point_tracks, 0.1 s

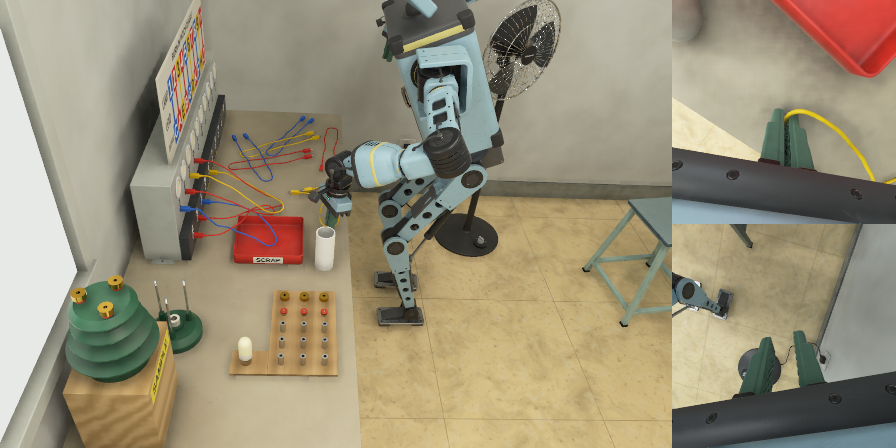R 215 -698 2445, -27 81 52, -49 -58 65, 22. L -19 8 1702, -16 80 58, -46 -58 67, 2. Base. Camera 1117, 6 -77 -64
0: (395.7, 28.2, 2.383)
1: (389.2, 58.4, 2.432)
2: (383.7, 54.4, 2.459)
10: (335.3, 191.7, 1.632)
11: (326.9, 223.5, 1.710)
12: (330.3, 228.0, 1.695)
base: (0.000, 0.000, 0.000)

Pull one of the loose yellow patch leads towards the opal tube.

10: (336.0, 193.0, 1.635)
11: (327.7, 225.0, 1.712)
12: (330.8, 229.0, 1.698)
